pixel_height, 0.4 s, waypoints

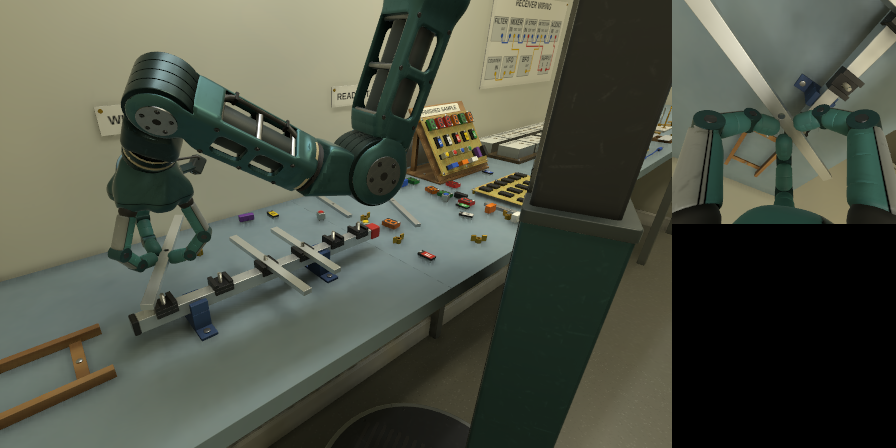R -245 274 442, -11 99 -2, 66 6 -75, 15, tips 0 -14 133, 17 10 136, -12 7 133. Base. Camera 368, 0 44 90, 100 0 0

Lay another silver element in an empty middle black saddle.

R212270083502453496485t500502498i489494493m505497496 B500500500
